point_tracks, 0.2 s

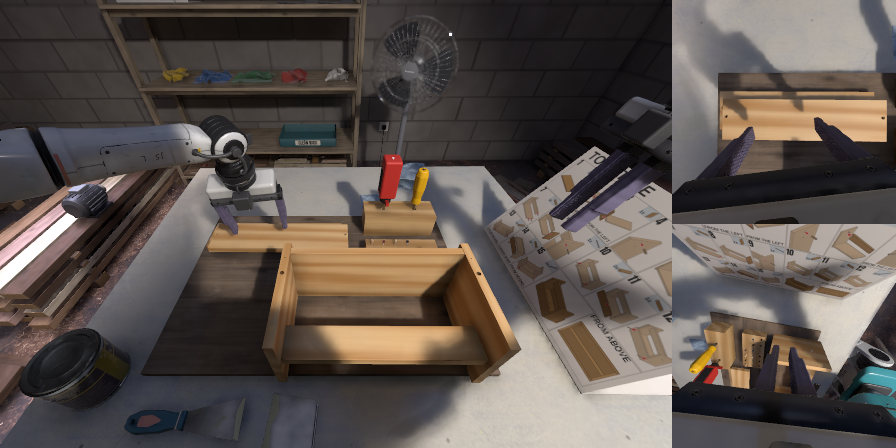R 371 -10 409, -33 70 64, 3 68 -73, 18. L -190 3 636, -2 55 84, 99 -11 10, 110. Base. Head 0 43. Camera 530, 0 -73 -68
0: (650.0, 150.7, 0.332)
1: (558.7, 208.9, 0.423)
2: (575.4, 224.8, 0.395)
10: (245.6, 193.2, 0.536)
11: (285.2, 221.4, 0.642)
12: (232.0, 227.3, 0.630)
base: (0.000, 0.000, 0.000)
head: (-0.001, 0.749)

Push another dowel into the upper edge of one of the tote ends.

0: (586.8, 156.6, 0.376)
1: (517.7, 209.1, 0.466)
2: (530.9, 223.4, 0.438)
10: (247.8, 191.9, 0.541)
11: (285.8, 217.0, 0.655)
12: (232.1, 231.9, 0.624)
head: (0.002, 0.749)
